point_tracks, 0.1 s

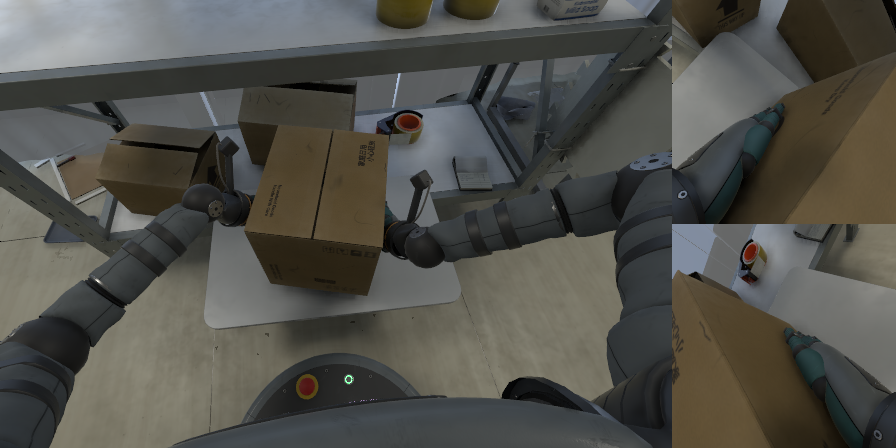R 30 -14 651, -84 -15 52, 53 -5 85, 29, tips 55 104 74, 26 143 97, 4 153 101, -18 145 97, -40 123 85. L -74 -27 657, 90 12 42, 42 2 -91, 29, tips 56 -104 74, 26 -144 97, 4 -154 102, -18 -145 97, -40 -124 85. Camera 959, 0 -51 -86
0: (402.8, 225.3, 0.588)
1: (343.1, 216.8, 0.630)
2: (354.4, 216.2, 0.671)
3: (0.055, 0.104, 0.074)
4: (0.026, 0.143, 0.097)
5: (0.004, 0.153, 0.101)
6: (-0.018, 0.145, 0.097)
7: (-0.040, 0.123, 0.085)
10: (243.4, 202.5, 0.607)
11: (304.4, 210.4, 0.634)
12: (297.2, 210.7, 0.679)
13: (0.056, -0.104, 0.074)
14: (0.026, -0.144, 0.097)
15: (0.004, -0.154, 0.102)
16: (-0.018, -0.145, 0.097)
17: (-0.040, -0.124, 0.085)

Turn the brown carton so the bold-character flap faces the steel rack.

0: (401.0, 211.8, 0.578)
1: (338.5, 212.8, 0.611)
2: (348.4, 210.7, 0.654)
3: (0.056, 0.104, 0.074)
4: (0.027, 0.144, 0.094)
5: (0.004, 0.152, 0.102)
7: (-0.040, 0.124, 0.085)
10: (246.1, 211.2, 0.576)
11: (309.9, 211.9, 0.611)
12: (300.5, 213.2, 0.655)
13: (0.057, -0.103, 0.075)
14: (0.027, -0.144, 0.094)
15: (0.004, -0.151, 0.105)
16: (-0.018, -0.144, 0.098)
